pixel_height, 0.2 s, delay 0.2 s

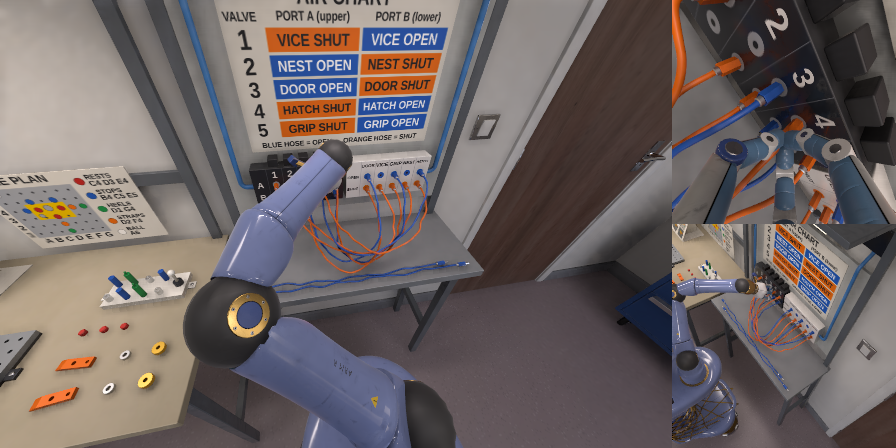R -47 361 608, -17 66 73, 77 -37 52, 0, tips 0 -6 147, 5 4 145, -9 6 147. Base. Head -10 41. Camera 617, 0 65 76, 100 0 0

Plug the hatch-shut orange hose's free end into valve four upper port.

R320184254501500500505t500514492i509500505m518489489 B501500500
